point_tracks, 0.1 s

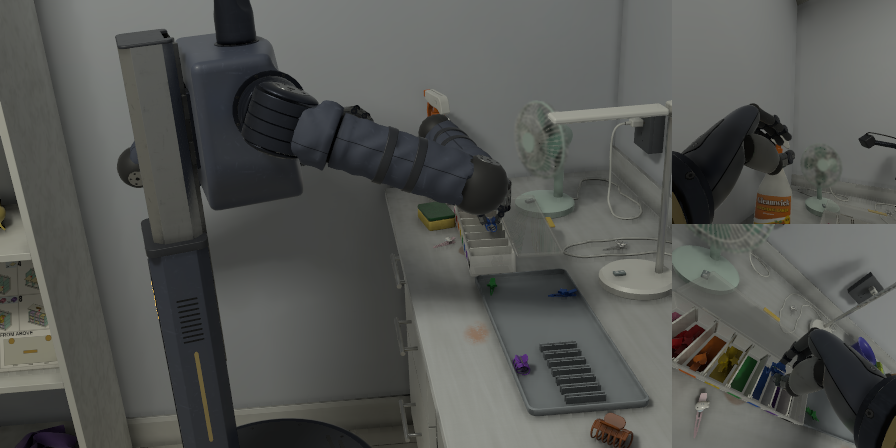R 318 -13 1660, 8 92 39, 100 -7 -5, 4, tips 15 33 125, 15 60 125, 6 44 71, -10 41 63, -22 40 57. L 69 -218 1820, 98 12 -13, -13 99 -9, 15, tips 15 -32 124, 21 -62 125, 4 -62 125, -13 -62 121, -28 -64 109. Base. Camera 753, -8 -92 -39
0: (489.2, 161.7, 1.613)
1: (483.7, 217.2, 1.661)
2: (495.3, 216.4, 1.660)
3: (0.015, 0.033, 0.125)
4: (0.015, 0.060, 0.125)
5: (0.006, 0.044, 0.071)
6: (-0.010, 0.041, 0.063)
7: (-0.022, 0.040, 0.057)
10: (313.5, 121.3, 1.835)
11: (364.7, 134.1, 1.818)
12: (366.6, 119.1, 1.821)
13: (0.015, -0.032, 0.124)
14: (0.021, -0.062, 0.125)
15: (0.004, -0.062, 0.125)
16: (-0.013, -0.062, 0.121)
17: (-0.028, -0.064, 0.109)
base: (0.000, 0.000, 0.000)

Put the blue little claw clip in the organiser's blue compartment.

0: (489.3, 164.3, 1.615)
1: (484.8, 219.6, 1.663)
2: (494.5, 218.9, 1.662)
3: (0.015, 0.036, 0.124)
4: (0.015, 0.058, 0.125)
7: (-0.021, 0.040, 0.057)
